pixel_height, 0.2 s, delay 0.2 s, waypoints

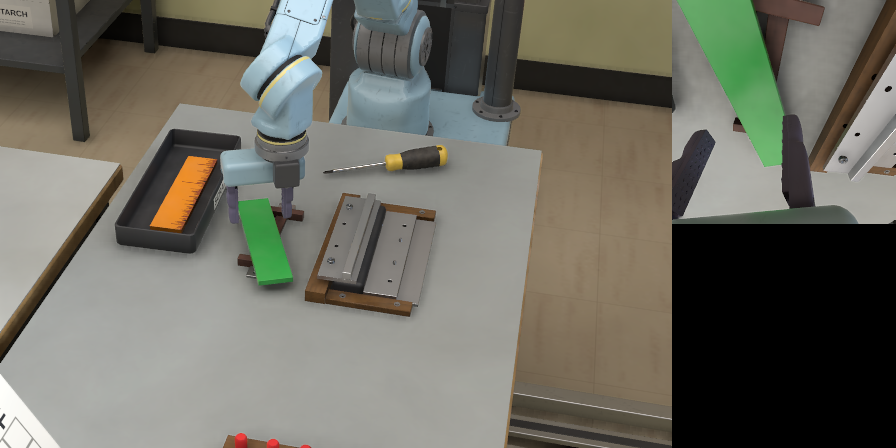R -50 840 1236, 0 100 0, 98 0 21, 59. Camera 903, 1 57 82, 100 -3 0

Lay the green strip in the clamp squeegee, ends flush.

R283212057500500500500
